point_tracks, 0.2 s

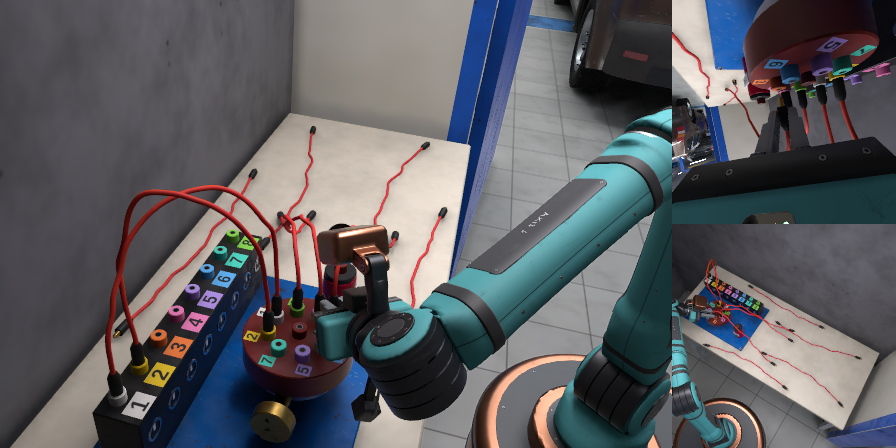R -1 111 788, -34 -11 93, -94 14 -32, 14. Base. Camera 704, 7 -82 -56
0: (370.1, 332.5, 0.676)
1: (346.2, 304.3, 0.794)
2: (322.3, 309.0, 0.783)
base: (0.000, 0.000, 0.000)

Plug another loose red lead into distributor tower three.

0: (369.7, 332.1, 0.676)
1: (341.1, 305.1, 0.791)
2: (327.0, 307.9, 0.785)
